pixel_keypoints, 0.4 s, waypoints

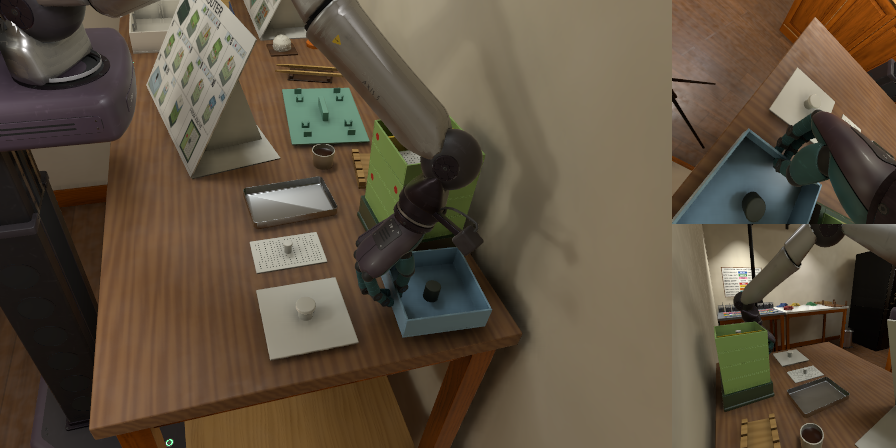R 83 107 765, 20 68 71, -94 34 -6, 0, tips 15 39 124, 23 53 124, 5 51 125, -11 43 56, -22 42 51. Base. Camera 625, 6 -74 -67

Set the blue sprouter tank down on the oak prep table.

R542535509559606508547614508t501521491i499493497m500489494r500500500l501500500 B501500500
